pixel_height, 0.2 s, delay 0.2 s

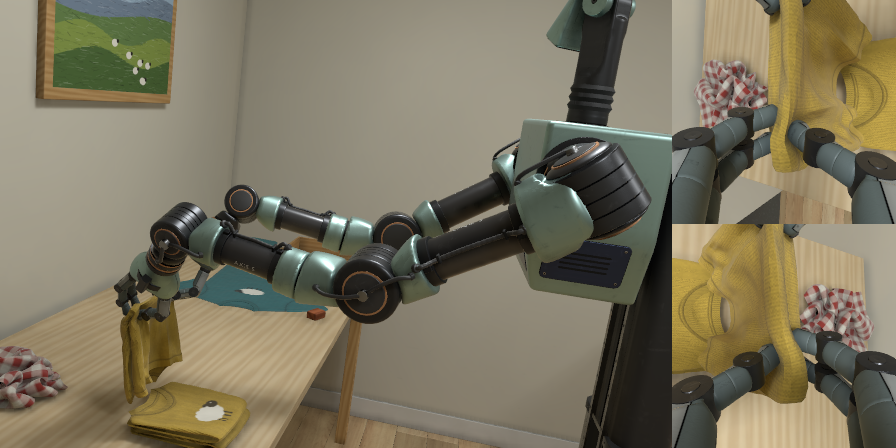R -290 414 1188, -55 78 -31, -83 -53 16, 5, tips 0 -10 144, 12 12 146, -12 12 146. L -310 414 1080, -39 78 49, 83 53 -17, 4, tips 0 10 143, 12 -11 146, -12 -11 146. Base. Camera 646, 2 19 98, 99 -12 0

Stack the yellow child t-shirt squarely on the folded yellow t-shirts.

R160294228500500502495t500507497i500492497m500492497 L133311229500500502496t500493497i500508497m500507497 B500500500
